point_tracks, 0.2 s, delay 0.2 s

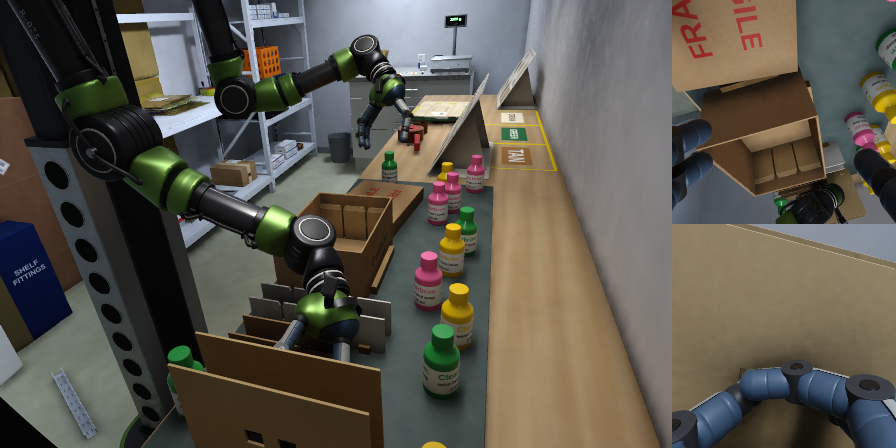R -49 202 486, -33 64 -69, -93 -34 13, 0, tips 0 -14 145, 12 -14 124, -12 15 146. L 111 -199 968, -9 99 -9, 76 1 -65, 91, tips 0 55 146, 12 -54 146, -12 -54 146. Base. Camera 496, -7 -89 -45
0: (328.0, 313.2, 0.568)
1: (301.0, 397.6, 0.484)
2: (285.4, 390.9, 0.487)
3: (0.000, -0.014, 0.145)
4: (0.012, -0.014, 0.124)
5: (-0.012, 0.015, 0.146)
10: (386.5, 89.1, 0.978)
11: (403.0, 135.5, 0.932)
12: (363.2, 141.1, 1.004)
13: (0.000, 0.055, 0.146)
14: (0.012, -0.054, 0.146)
15: (-0.012, -0.054, 0.146)
base: (0.000, 0.000, 0.000)

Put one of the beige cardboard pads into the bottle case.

0: (327.1, 300.6, 0.559)
1: (299.4, 384.4, 0.475)
2: (283.5, 377.7, 0.478)
3: (0.000, -0.009, 0.143)
4: (0.012, -0.015, 0.123)
5: (-0.012, 0.009, 0.145)
10: (386.5, 89.1, 0.978)
11: (403.0, 135.5, 0.932)
12: (363.3, 141.1, 1.004)
